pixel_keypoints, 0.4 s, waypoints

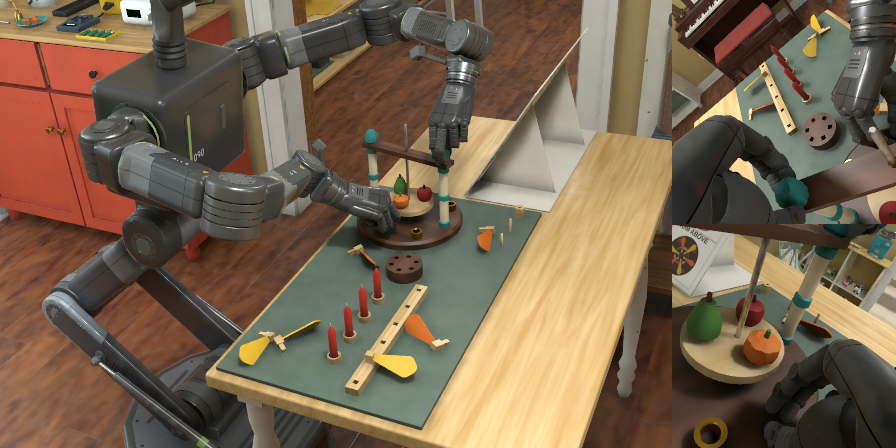R 92 3 1744, 29 65 70, 95 -15 -26, 5, tips 16 36 124, 24 57 125, 6 57 125, -10 40 66, -21 39 60. L 212 -137 1668, 8 86 51, 45 -49 75, 18, tips 15 -30 124, 19 -65 126, 6 -62 125, -10 -43 56, -22 -42 51. Base. Camera 955, -8 -85 -52

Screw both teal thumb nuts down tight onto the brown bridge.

R528447502536508503552504502t497492502i500500500m500500500r499500499l500500500 L605309499610390496603398504t505462481i501526489m499516492r500500500l501501501 B500500500
